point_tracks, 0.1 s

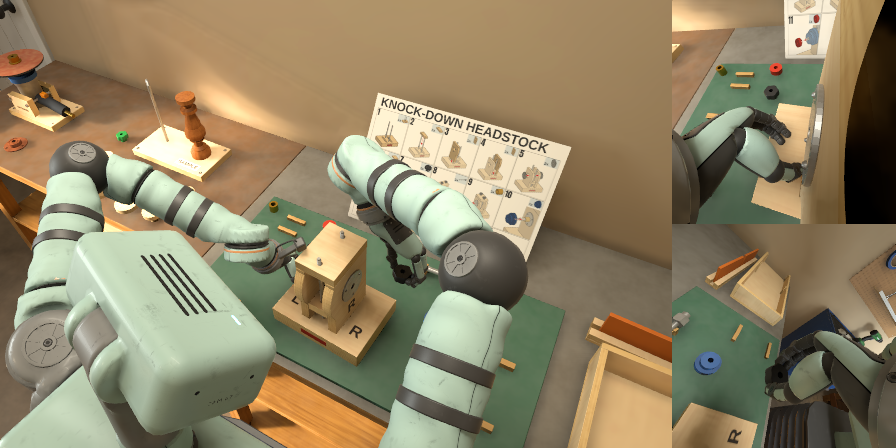R 113 78 842, 3 68 73, 66 53 -53, 26, tips 12 19 105, 19 57 105, 6 58 105. L -60 124 1023, 51 78 37, 7 40 -92, 37, tips 11 -15 104, 20 -65 105, 6 -63 104. Base. Camera 908, -3 -68 -74
0: (407.9, 220.4, 0.754)
1: (392.8, 262.0, 0.854)
2: (413.2, 278.1, 0.830)
3: (0.012, 0.019, 0.105)
4: (0.019, 0.057, 0.105)
5: (0.006, 0.058, 0.105)
10: (272.4, 238.9, 0.978)
11: (305.5, 291.8, 0.997)
12: (305.1, 277.5, 1.049)
13: (0.011, -0.015, 0.104)
14: (0.020, -0.065, 0.105)
15: (0.006, -0.063, 0.104)
base: (0.000, 0.000, 0.000)

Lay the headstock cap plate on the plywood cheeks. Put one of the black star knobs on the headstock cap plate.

0: (395.9, 208.9, 0.754)
1: (383.6, 255.4, 0.848)
2: (400.0, 263.2, 0.836)
3: (0.014, 0.033, 0.101)
4: (0.018, 0.051, 0.104)
5: (0.005, 0.051, 0.102)
10: (273.5, 240.0, 0.979)
11: (306.6, 294.2, 0.993)
12: (305.9, 277.5, 1.054)
13: (0.016, -0.009, 0.105)
15: (0.005, -0.069, 0.106)
